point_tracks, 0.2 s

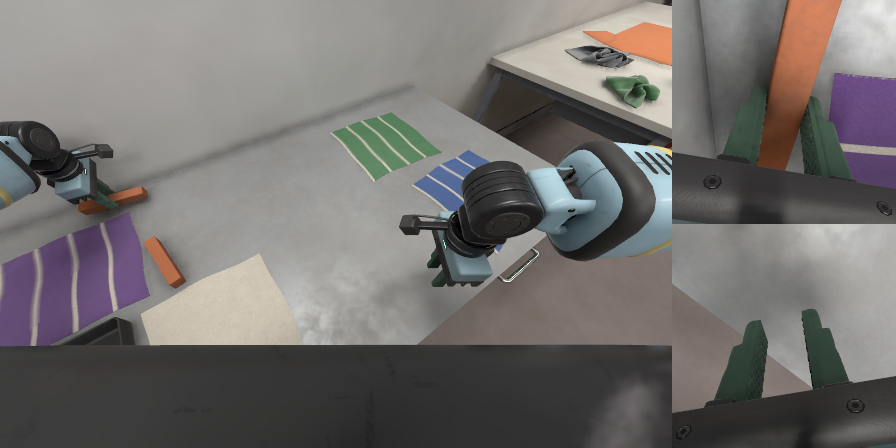R 193 93 448, 0 58 81, 0 -81 58, 27. L -602 -66 625, -7 43 90, 40 84 -36, 25. Base. Head 0 55. Camera 1309, 0 -57 -82
0: (463.6, 238.7, 0.351)
1: (438.7, 283.6, 0.435)
2: (432.6, 260.4, 0.462)
10: (66.3, 169.9, 0.517)
11: (110.1, 205.1, 0.617)
12: (109.2, 191.5, 0.633)
base: (0.000, 0.000, 0.000)
head: (-0.001, 0.960)

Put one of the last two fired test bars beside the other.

0: (463.6, 238.9, 0.351)
1: (438.7, 283.7, 0.435)
2: (432.5, 260.6, 0.462)
10: (57.5, 164.4, 0.496)
11: (104.1, 197.7, 0.601)
12: (103.8, 191.5, 0.608)
head: (0.000, 0.959)
